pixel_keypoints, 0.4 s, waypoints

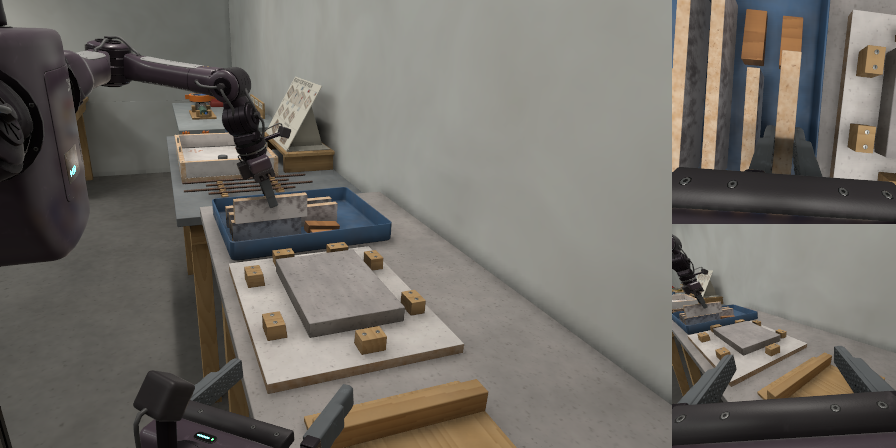R -48 152 453, 43 -26 87, 90 7 -43, 110. L -157 -57 1178, 26 85 45, 35 35 -87, 18. Base. Camera 490, 2 -93 -37

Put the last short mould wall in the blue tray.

R361868500392720500511765500 L418419512436487518434483505
